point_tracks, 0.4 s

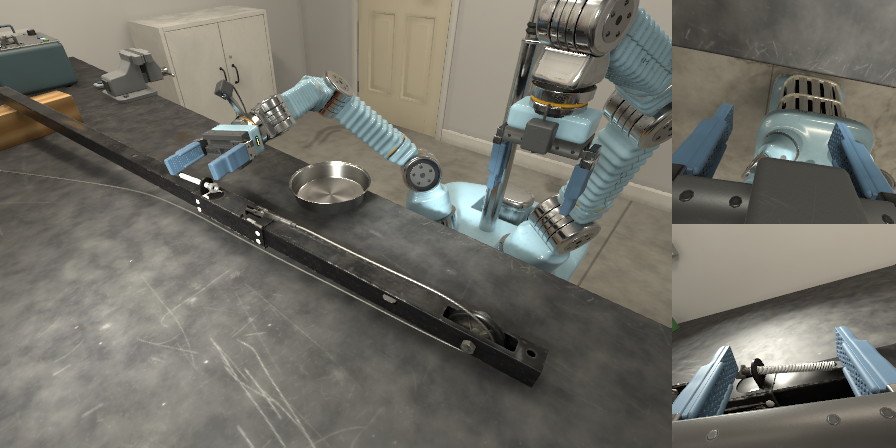R -231 -94 619, -47 56 -68, -87 -14 48, 94. L 280 -48 544, 4 80 60, -71 -40 58, 94. Camera 1253, -4 -80 -60
0: (240.8, 136.2, 0.701)
1: (219.3, 168.2, 0.592)
2: (171.3, 163.6, 0.646)
10: (554.7, 108.0, 0.472)
11: (491.3, 176.7, 0.577)
12: (571.5, 204.2, 0.511)

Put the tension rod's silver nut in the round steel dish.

0: (241.8, 135.4, 0.701)
1: (222.6, 168.0, 0.592)
2: (173.0, 163.4, 0.644)
10: (555.0, 107.8, 0.472)
11: (491.5, 176.6, 0.577)
12: (571.6, 204.1, 0.511)
